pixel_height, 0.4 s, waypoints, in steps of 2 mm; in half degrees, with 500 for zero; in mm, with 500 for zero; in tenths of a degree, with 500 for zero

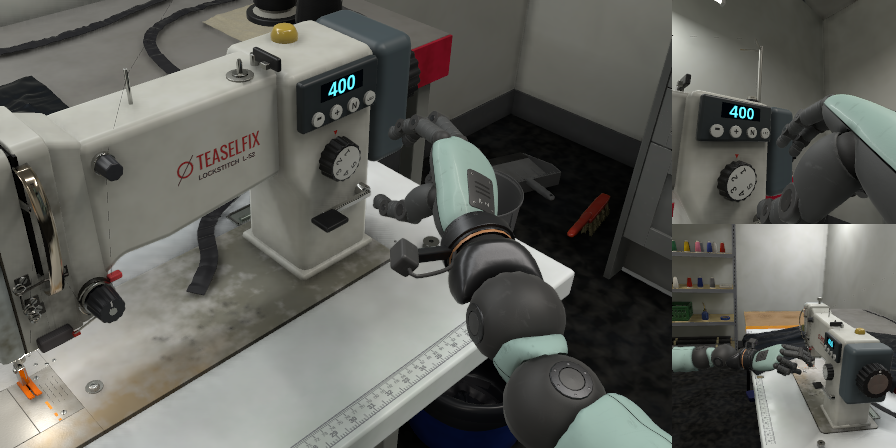R 66 422 671, -51 43 74, 30 -72 62, 56, tips 15 11 124, 24 83 125, 5 83 125, -11 40 66, -27 38 60. Base. Camera 1361, 1 59 81, 100 -1 0

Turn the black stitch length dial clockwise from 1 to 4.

R380181456526500525501t500499500i500501500m500501500r500500500l500500500 B500500500
